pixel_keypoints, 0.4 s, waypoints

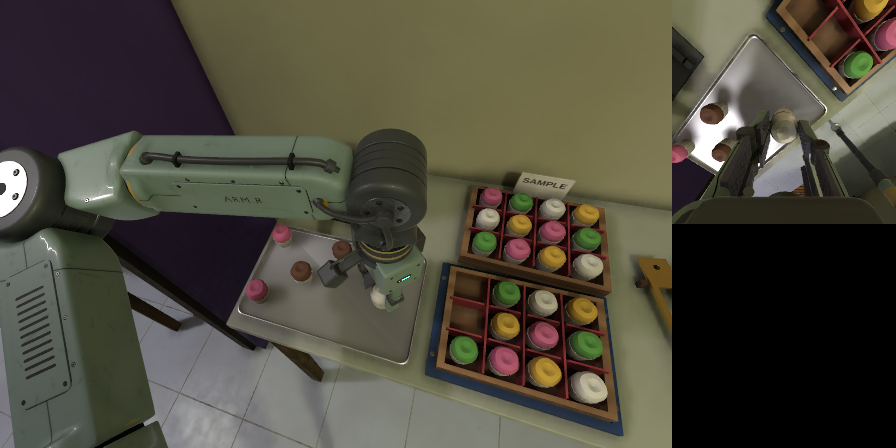R 72 99 486, 11 56 82, 43 72 -54, 37. Base. Camera 584, -12 -56 -82

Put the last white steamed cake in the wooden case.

R649553467616587472639631475 B500500500
